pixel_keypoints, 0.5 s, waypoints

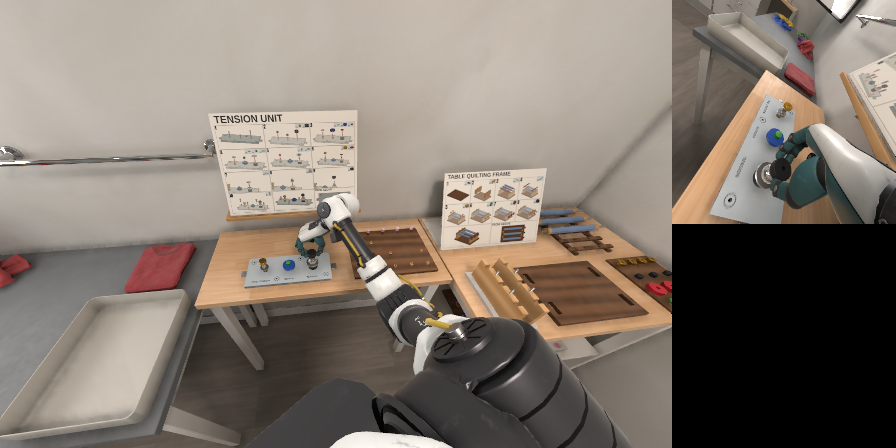R -84 99 773, -1 74 67, -100 -4 3, 26, tips 15 26 124, 24 66 125, 6 67 125, -10 40 65, -21 39 59. Base. Head -37 41. Camera 1483, 1 -74 -67

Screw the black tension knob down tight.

R473504498477546488473537510t502517496i498491498m499492497r500500495l501501495 B500500500
